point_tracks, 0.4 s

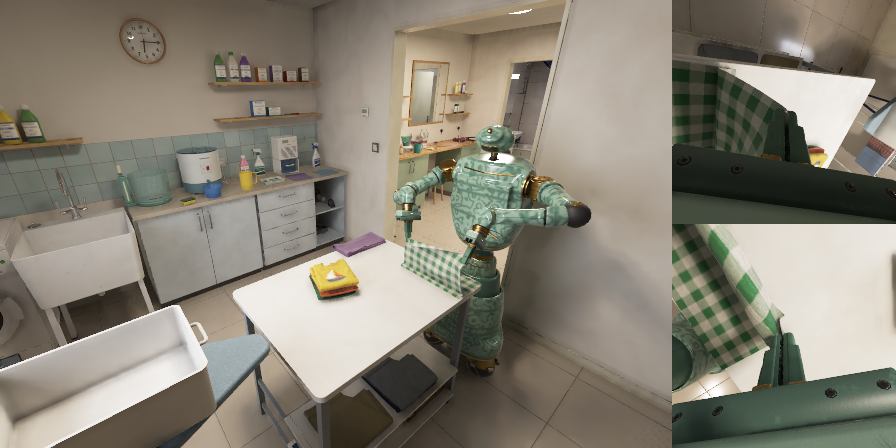R 349 54 1494, 0 99 10, -94 4 -35, 2. L 530 153 1269, -46 89 0, -64 -33 -69, 2. Base. Camera 1637, -2 -92 -40
0: (407.7, 209.4, 1.481)
1: (409.0, 234.0, 1.497)
2: (405.2, 234.2, 1.490)
10: (477.1, 234.2, 1.270)
11: (462.9, 259.5, 1.262)
12: (464.8, 260.8, 1.277)
base: (0.000, 0.000, 0.000)

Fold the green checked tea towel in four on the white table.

0: (405.2, 214.7, 1.482)
1: (406.2, 239.4, 1.495)
2: (402.5, 239.5, 1.489)
10: (474.0, 240.4, 1.268)
11: (459.7, 265.7, 1.259)
12: (461.7, 267.0, 1.275)
